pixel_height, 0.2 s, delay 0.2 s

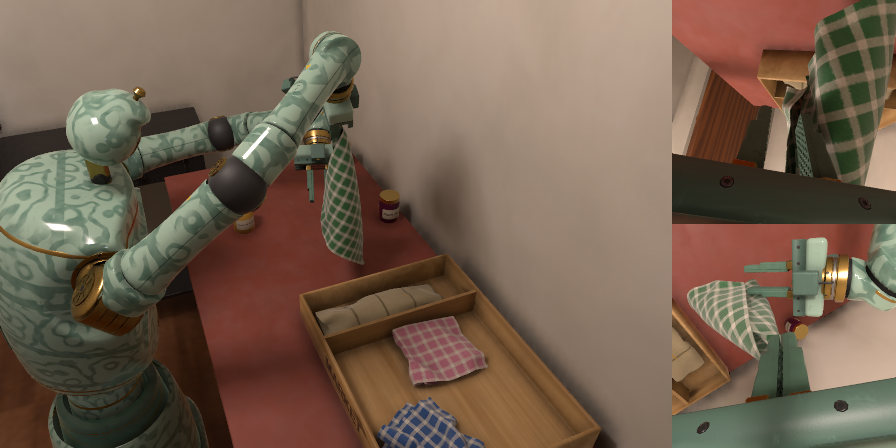R -7 530 1032, -2 90 43, -23 -42 88, 2. L -43 714 1061, 4 64 -77, 100 -1 5, 25. Base. Camera 906, 0 60 80, 100 1 0

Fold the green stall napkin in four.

R333129375500500500499 L319202181 B500500500
